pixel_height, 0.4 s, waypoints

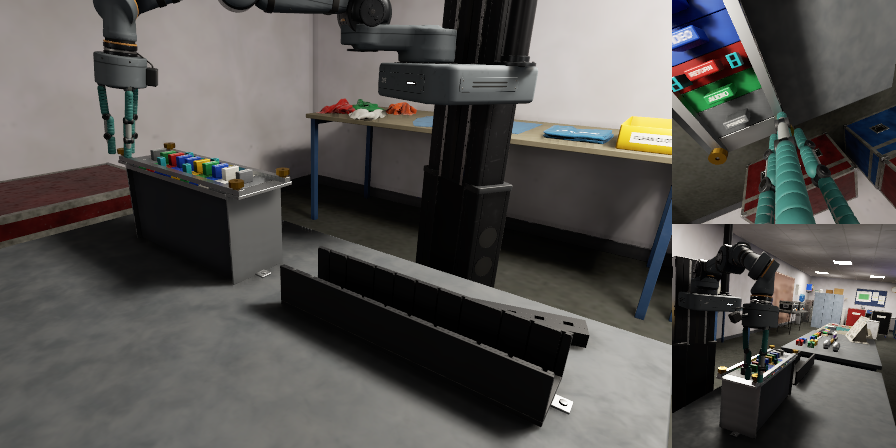R -472 198 958, -13 99 1, -26 -3 -97, 31. Base. Camera 408, 1 36 93, 100 -2 0

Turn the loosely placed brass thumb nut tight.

R123148210499506500491 B500500500
